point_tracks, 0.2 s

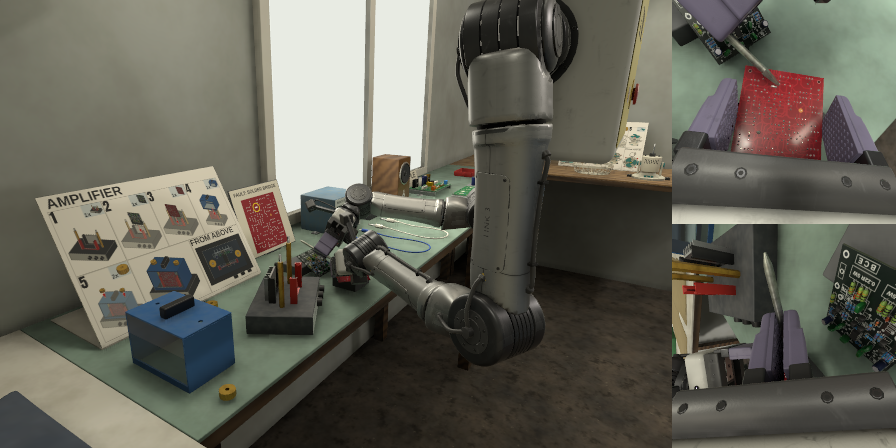R -34 65 1112, -54 72 -44, -15 43 89, 5. L 36 105 1068, -14 26 95, 99 -5 16, 75. Base. Camera 1209, 0 -96 -29
0: (347.0, 214.7, 1.164)
1: (322.0, 247.0, 1.101)
2: (320.8, 250.8, 1.123)
10: (360.1, 257.4, 0.954)
11: (369.5, 265.5, 1.076)
12: (330.6, 268.0, 1.061)
base: (0.000, 0.000, 0.000)

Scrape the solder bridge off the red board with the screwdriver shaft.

0: (347.6, 216.2, 1.162)
1: (322.3, 249.0, 1.101)
2: (321.3, 252.0, 1.119)
10: (360.2, 258.0, 0.954)
11: (367.6, 266.3, 1.076)
12: (332.7, 268.6, 1.062)
